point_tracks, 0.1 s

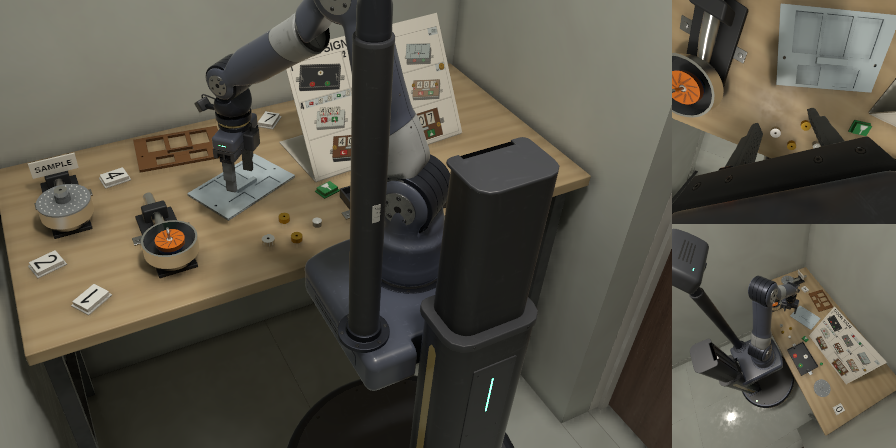R -197 -100 1464, 0 77 64, 33 -60 72, 67. Base. Camera 994, 0 -76 -64
0: (233.7, 124.0, 1.387)
1: (229.4, 186.2, 1.433)
2: (247.8, 162.5, 1.496)
base: (0.000, 0.000, 0.000)

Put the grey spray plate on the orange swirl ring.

0: (258.3, 116.0, 1.411)
1: (251.4, 176.9, 1.459)
2: (272.6, 154.9, 1.519)
